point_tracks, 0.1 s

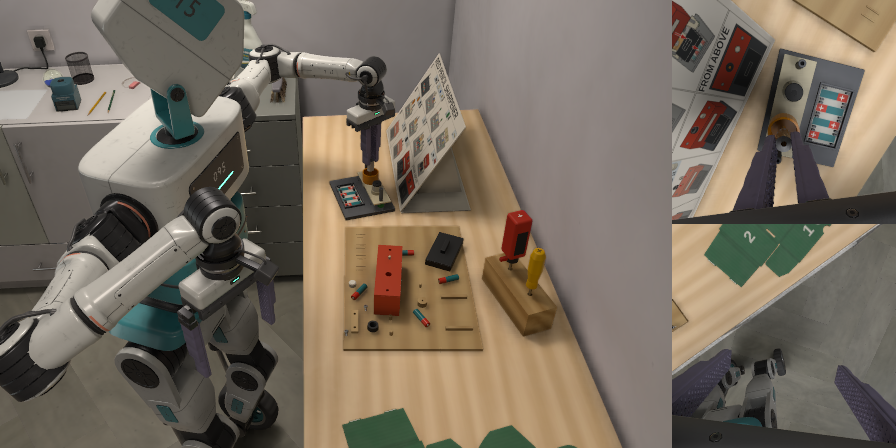R -159 187 1020, 3 77 64, -65 50 -57, 128. L 95 -182 1757, 2 77 64, -80 40 -45, 18. Base. Camera 1094, -3 -77 -64
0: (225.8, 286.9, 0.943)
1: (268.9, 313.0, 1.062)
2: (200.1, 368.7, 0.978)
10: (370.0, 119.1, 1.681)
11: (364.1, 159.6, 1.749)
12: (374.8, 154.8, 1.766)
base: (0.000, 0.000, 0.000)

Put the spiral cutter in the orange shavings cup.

0: (225.7, 286.9, 0.943)
1: (268.9, 313.0, 1.062)
2: (200.1, 368.7, 0.978)
10: (369.9, 122.1, 1.687)
11: (365.3, 161.7, 1.756)
12: (373.5, 158.0, 1.770)
